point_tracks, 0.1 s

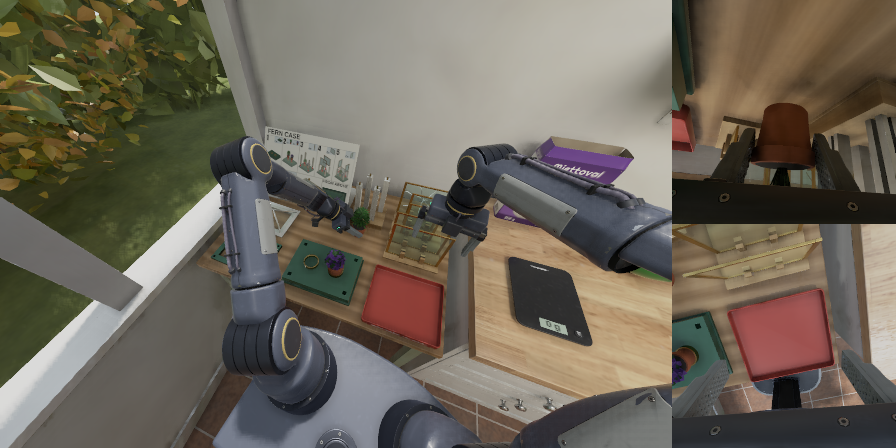R 257 43 556, 0 64 77, 88 37 -31, 110. L 85 16 859, 71 45 55, 0 -77 63, 54. Base. Camera 740, 0 -63 -77
0: (459.5, 206.7, 0.463)
1: (413.0, 230.2, 0.576)
2: (466.5, 250.8, 0.536)
10: (335.2, 212.2, 0.794)
11: (356.7, 219.7, 0.883)
12: (357.9, 234.9, 0.836)
base: (0.000, 0.000, 0.000)

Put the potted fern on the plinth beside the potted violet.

0: (459.5, 206.7, 0.463)
1: (413.0, 230.2, 0.576)
2: (466.5, 250.9, 0.536)
10: (330.6, 212.1, 0.775)
11: (353.1, 220.7, 0.861)
12: (354.0, 234.2, 0.820)
